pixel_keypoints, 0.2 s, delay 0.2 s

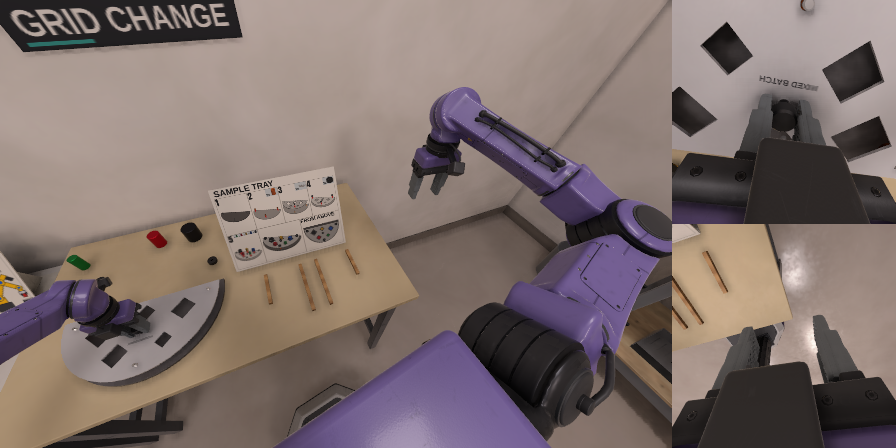R 241 -91 618, 0 66 75, 97 -19 16, 58. L -554 294 632, -1 66 76, -94 26 -24, 25. Base. Camera 733, 0 -66 -75

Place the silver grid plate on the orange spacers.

R602390500574452500600446500 L268633496293660498308653494 B500500500
